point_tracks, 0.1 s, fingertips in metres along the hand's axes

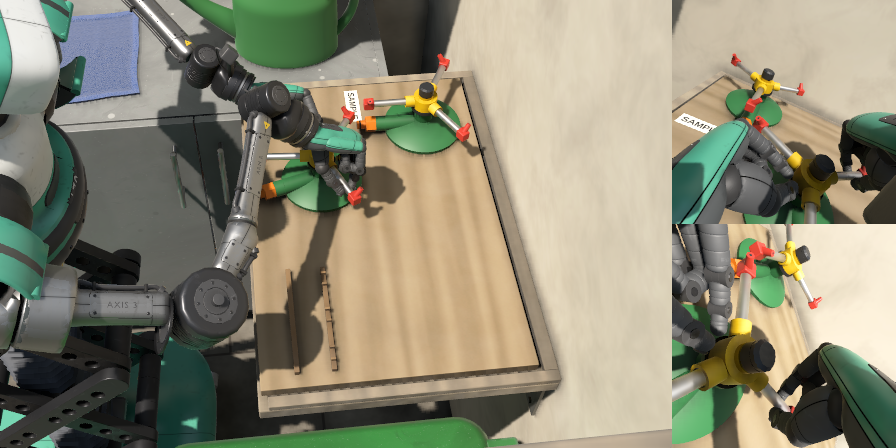R 18 -63 1428, 20 84 51, 87 -39 30, 0, tips 15 35 124, 16 56 125, 7 45 63, -10 43 56, -22 42 50. L -43 -141 1486, 46 89 -4, -84 42 -33, 0, tips 15 -38 124, 16 -56 125, 6 -44 74, -10 -40 66, -21 -39 60. Base. Camera 1191, 1 -60 -80
0: (330.8, 118.9, 1.367)
1: (340.4, 187.0, 1.425)
2: (351.1, 182.2, 1.431)
3 thumb: (0.015, 0.035, 0.124)
4 index: (0.016, 0.056, 0.125)
5 middle: (0.007, 0.045, 0.063)
6 ring: (-0.010, 0.043, 0.056)
7 little: (-0.022, 0.042, 0.050)
10: (277.3, 78.6, 1.491)
11: (304.5, 142.8, 1.482)
12: (314.6, 138.1, 1.489)
13 thumb: (0.015, -0.038, 0.124)
14 index: (0.016, -0.056, 0.125)
15 middle: (0.006, -0.044, 0.074)
16 ring: (-0.010, -0.040, 0.066)
17 little: (-0.021, -0.039, 0.060)
base: (0.000, 0.000, 0.000)

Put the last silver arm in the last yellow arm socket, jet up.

0: (330.6, 118.5, 1.367)
1: (340.0, 186.5, 1.426)
2: (350.5, 181.9, 1.432)
3 thumb: (0.018, 0.049, 0.119)
4 index: (0.018, 0.042, 0.119)
6 ring: (-0.010, 0.042, 0.056)
7 little: (-0.021, 0.042, 0.050)
10: (277.0, 77.5, 1.490)
11: (304.0, 142.0, 1.483)
12: (314.0, 137.4, 1.489)
14 index: (0.016, -0.056, 0.126)
